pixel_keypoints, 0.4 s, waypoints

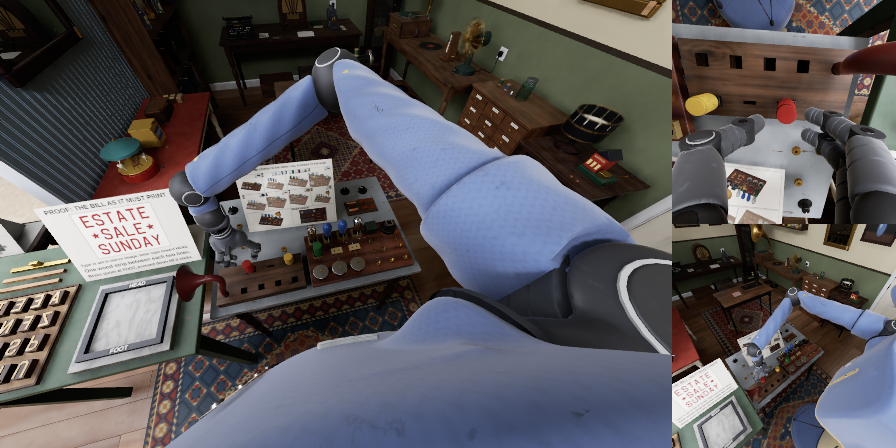R -345 127 832, 1 58 82, -97 19 -13, 50, tips 0 -37 176, 15 36 178, -15 35 178. Base. Head -20 54. Camera 897, 0 -58 -82

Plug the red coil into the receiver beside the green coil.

R396528516419548515397555513t500499500i500500500m500500500 B500500500
